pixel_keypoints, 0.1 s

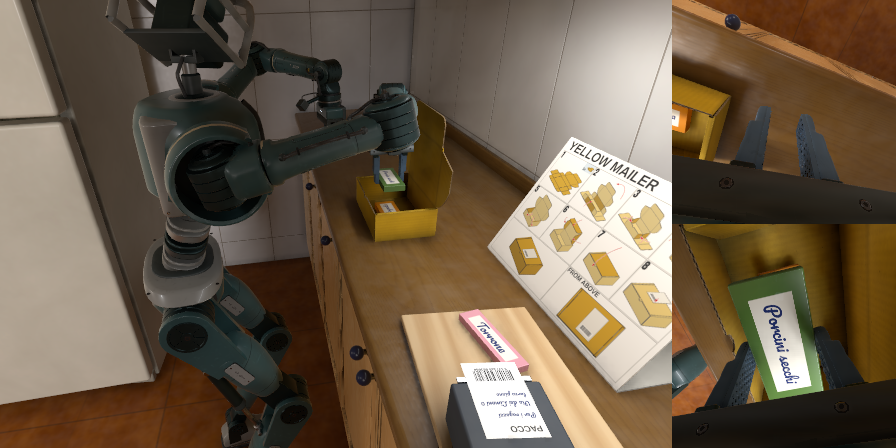R 139 -122 1099, 3 86 50, 99 -10 12, 55. L -16 -229 1234, 3 88 48, -30 -45 84, 26. Base. Camera 552, -2 -87 -49

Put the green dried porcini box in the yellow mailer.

R553373509540440509563436508 L492321500 B500500500
